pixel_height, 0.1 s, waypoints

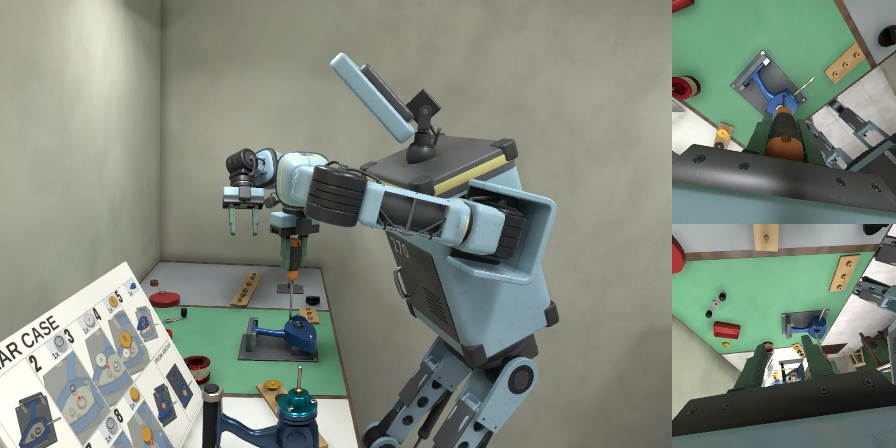R -229 310 1380, 15 83 -54, 96 1 28, 48. L -78 336 1187, 0 100 1, 77 0 64, 32. Base. Camera 540, 1 19 98, 100 -7 0

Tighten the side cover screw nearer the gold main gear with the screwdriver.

R243230230500499499500 L292261204500417500468 B501500500
